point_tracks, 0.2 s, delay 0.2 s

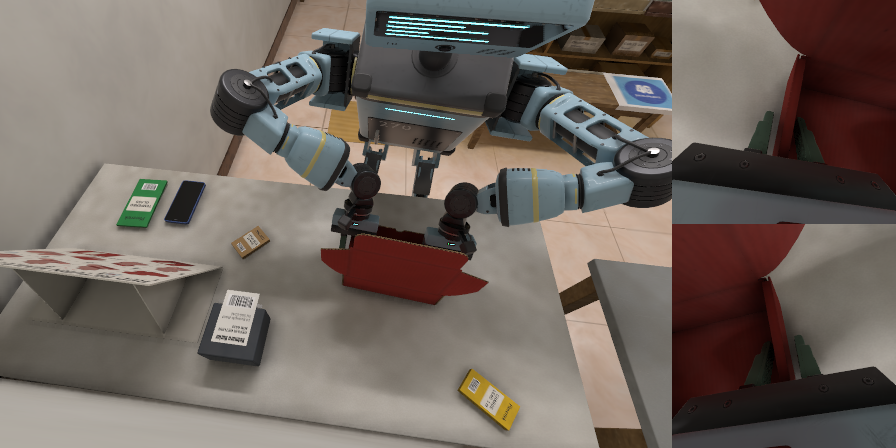R 35 85 818, -13 89 43, -98 -19 10, 30. L 258 132 795, -13 89 43, -98 -19 10, 30. Base. Camera 770, 1 -53 -85
0: (355.8, 214.0, 0.766)
1: (357.9, 257.6, 0.815)
2: (339.1, 253.7, 0.821)
10: (450.2, 233.5, 0.743)
11: (426.9, 273.2, 0.797)
12: (446.7, 277.1, 0.792)
base: (0.000, 0.000, 0.000)

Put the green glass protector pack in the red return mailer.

0: (352.5, 199.9, 0.663)
1: (357.9, 238.4, 0.749)
2: (337.6, 233.8, 0.755)
10: (461.9, 226.1, 0.663)
11: (434.3, 260.6, 0.747)
12: (455.5, 264.6, 0.742)
